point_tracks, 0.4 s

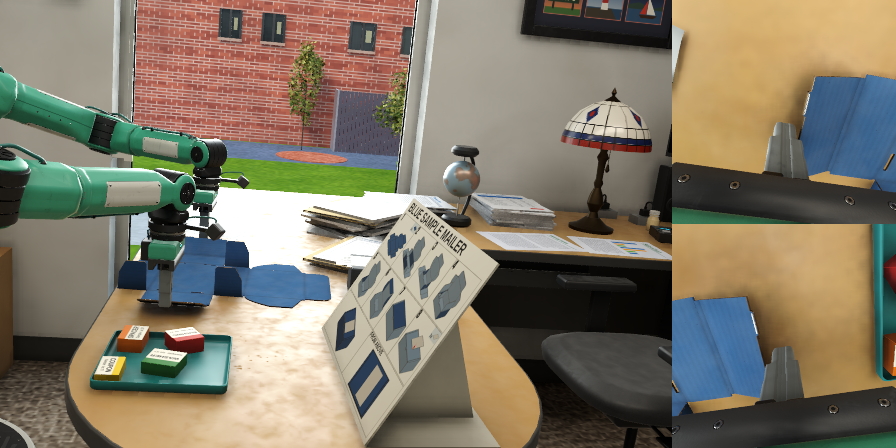R -318 141 1347, -9 97 23, 4 23 -97, 0. L -336 28 1838, -10 97 23, 4 23 -97, 0. Base. Camera 502, 9 -97 -22
0: (166.6, 236.4, 1.320)
1: (165.2, 296.9, 1.357)
2: (163.2, 300.5, 1.338)
10: (205.4, 187.5, 1.811)
11: (202.0, 234.8, 1.828)
12: (203.1, 232.9, 1.848)
base: (0.000, 0.000, 0.000)

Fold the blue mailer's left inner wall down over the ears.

0: (140.7, 201.2, 1.341)
1: (162.2, 257.2, 1.398)
2: (156.2, 266.1, 1.340)
10: (220.1, 167.8, 1.764)
11: (207.6, 217.1, 1.761)
12: (210.8, 211.8, 1.818)
